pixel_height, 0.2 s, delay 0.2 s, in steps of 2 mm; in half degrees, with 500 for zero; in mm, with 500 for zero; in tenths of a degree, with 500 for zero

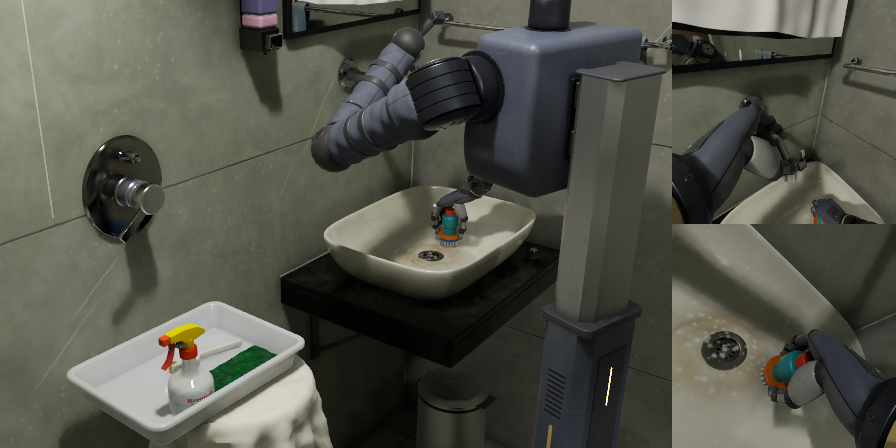R 306 846 2015, 0 100 1, -78 0 62, 50, tips 15 15 124, 21 80 126, 3 80 125, -12 73 122, -28 75 109. L 180 410 1956, 39 74 55, 59 26 -77, 20, tips 15 -23 124, 16 -72 126, 6 -43 74, -10 -40 66, -22 -39 59. Base. Camera 1622, 0 38 93, 100 0 0

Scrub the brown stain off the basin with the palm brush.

R449231388500500500485t502524495i499485498m500491498r500500500l500500500 L409075606500500500499t500500500i500500500m500500500r500500500l501500500
